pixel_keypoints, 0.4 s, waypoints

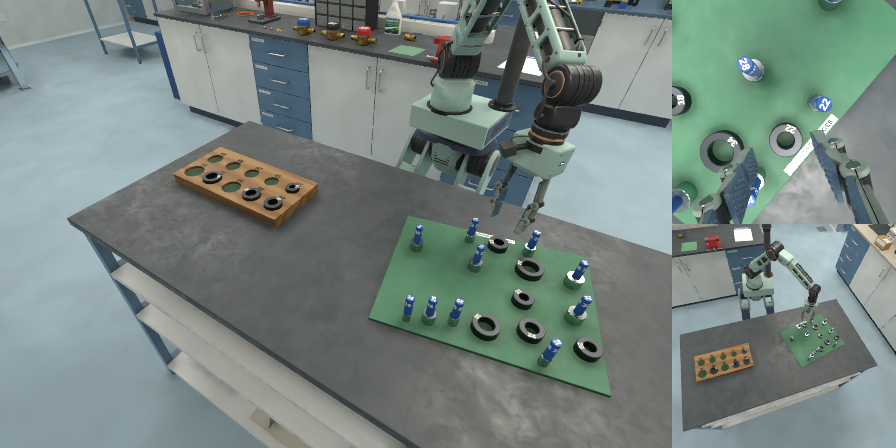R 378 -18 799, -9 79 61, -54 -55 63, 57. Base. Camera 617, -1 -76 -65

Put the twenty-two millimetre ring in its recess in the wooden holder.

R682454559677534555649505552
